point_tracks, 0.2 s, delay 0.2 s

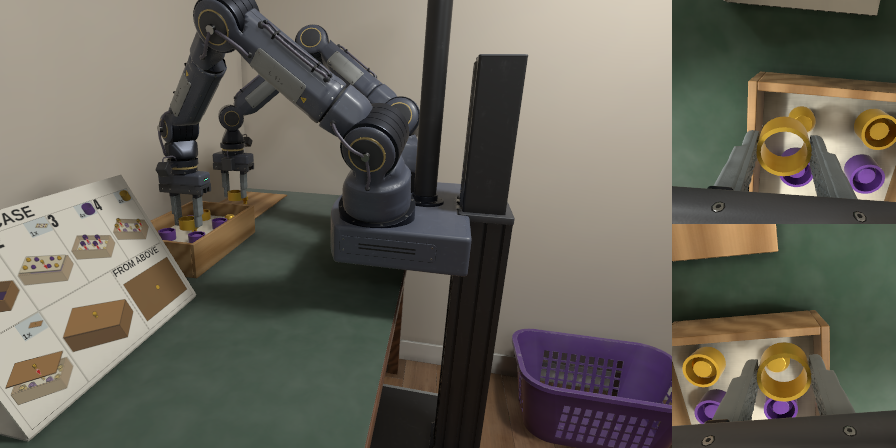R -304 -93 1320, -2 95 32, 97 9 -21, 43. L -359 -8 1065, -1 95 31, -97 -9 22, 43. Base. Camera 464, 2 -95 -32
0: (232.0, 152.5, 1.281)
1: (224.8, 191.5, 1.326)
2: (244.0, 193.0, 1.313)
10: (182.8, 171.2, 1.028)
11: (176.0, 218.8, 1.072)
12: (199.2, 220.9, 1.058)
base: (0.000, 0.000, 0.000)

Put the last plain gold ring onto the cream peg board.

0: (226.2, 158.6, 1.269)
1: (219.7, 197.8, 1.313)
2: (237.7, 199.4, 1.301)
10: (176.7, 177.2, 1.040)
11: (170.9, 224.0, 1.084)
12: (192.1, 226.2, 1.071)
base: (0.000, 0.000, 0.001)
